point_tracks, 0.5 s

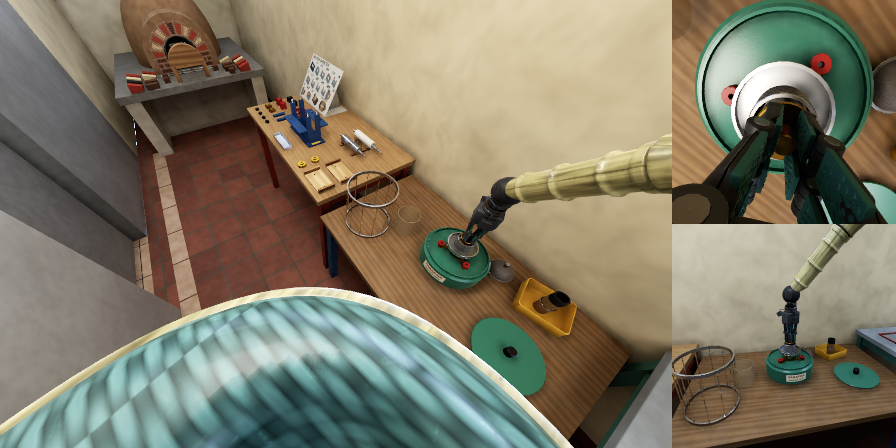R 516 43 856, 0 61 79, 85 42 -32, 13. Base. Camera 1621, 0 -61 -79
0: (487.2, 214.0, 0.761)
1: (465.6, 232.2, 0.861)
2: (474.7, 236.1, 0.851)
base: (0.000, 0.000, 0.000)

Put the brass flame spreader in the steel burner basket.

0: (485.7, 215.5, 0.767)
1: (465.4, 233.8, 0.867)
2: (472.7, 236.9, 0.858)
